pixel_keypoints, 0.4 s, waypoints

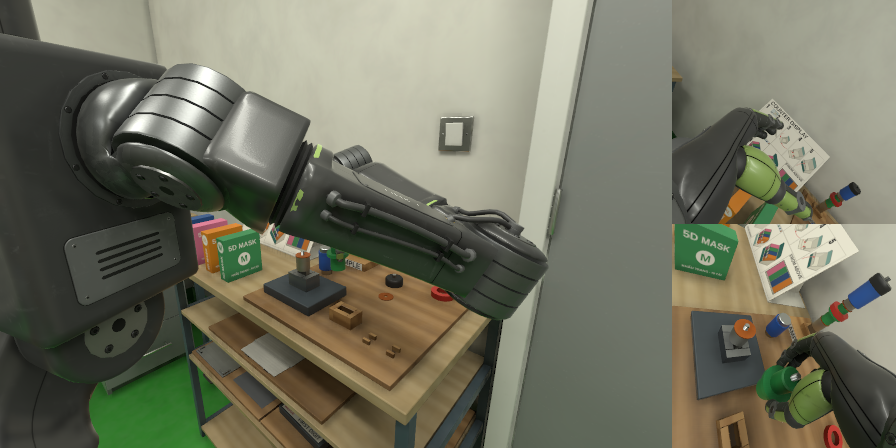R 5 59 720, 2 96 29, -9 -28 95, 43, tips 15 18 124, 24 76 125, 7 75 126, -10 43 56, -22 42 51. L -445 -242 809, 96 18 24, 17 31 -94, 96, tips 15 12 123, 21 -106 124, 4 -106 125, -13 -107 122, -28 -104 102. Base. Camera 1213, -1 -96 -29

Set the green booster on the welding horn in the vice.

R468432552472512563469503538t501519496i499491499m499489496r500500500l501500500 L270337501315356501331355500 B500500500
